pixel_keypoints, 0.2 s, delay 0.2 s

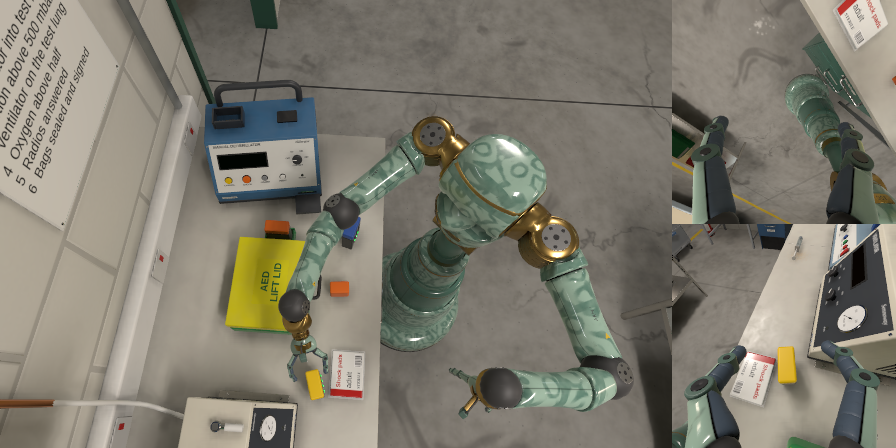R -59 336 945, 18 94 28, -97 21 -9, 60, tips 0 -36 96, 0 35 97. L 277 343 870, -1 38 92, -66 -70 29, 83, tips 0 50 96, 0 -49 97. Camera 1245, 1 -38 -92

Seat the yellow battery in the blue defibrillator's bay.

R464655535492716534456729533t500500500i500500500 L646744541610717535645775536
